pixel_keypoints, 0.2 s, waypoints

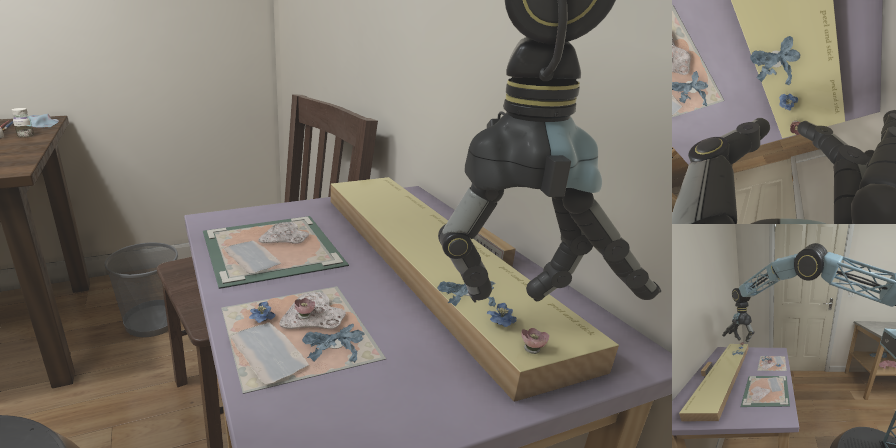R 184 60 508, 1 91 42, 100 -1 -1, 37, tips 0 -32 176, 30 125 157, 0 29 178, -30 122 159. Base. Camera 373, 1 -91 -42

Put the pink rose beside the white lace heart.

R719451468673616472726615468t500501500i500500500m500500500r500504496 B500500500
